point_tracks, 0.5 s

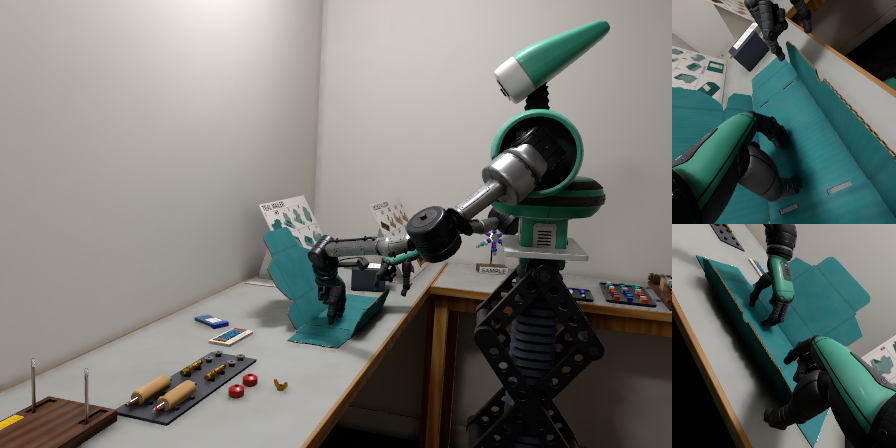R 156 189 1818, -22 97 12, -95 -19 -26, 47, tips 14 4 124, 15 88 125, 6 44 75, -10 40 66, -21 39 60. L -5 247 1695, -6 99 14, -25 12 -96, 51, tips 16 -14 124, 24 -80 125, 7 -79 125, -10 -40 66, -22 -39 59. Base. Camera 1292, 5 -99 -14
0: (398.9, 248.4, 1.804)
1: (399.9, 290.4, 1.827)
2: (378.2, 286.7, 1.809)
3: (0.014, 0.004, 0.124)
4: (0.015, 0.088, 0.125)
5: (0.006, 0.044, 0.075)
6: (-0.010, 0.040, 0.066)
7: (-0.021, 0.039, 0.060)
10: (336.1, 271.4, 1.679)
11: (329.9, 318.6, 1.662)
12: (336.6, 311.7, 1.729)
13: (0.016, -0.014, 0.124)
14: (0.024, -0.080, 0.125)
15: (0.007, -0.079, 0.125)
16: (-0.010, -0.040, 0.066)
17: (-0.022, -0.039, 0.059)
base: (0.000, 0.000, 0.000)

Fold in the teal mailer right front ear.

0: (409.1, 243.8, 1.887)
1: (408.7, 282.2, 1.927)
2: (389.7, 280.6, 1.896)
3: (0.016, 0.003, 0.124)
4: (0.015, 0.090, 0.125)
5: (0.006, 0.044, 0.074)
7: (-0.021, 0.039, 0.059)
10: (337.1, 278.8, 1.676)
11: (331.5, 326.2, 1.659)
12: (338.1, 319.1, 1.726)
13: (0.020, -0.015, 0.125)
14: (0.025, -0.079, 0.126)
17: (-0.021, -0.039, 0.059)
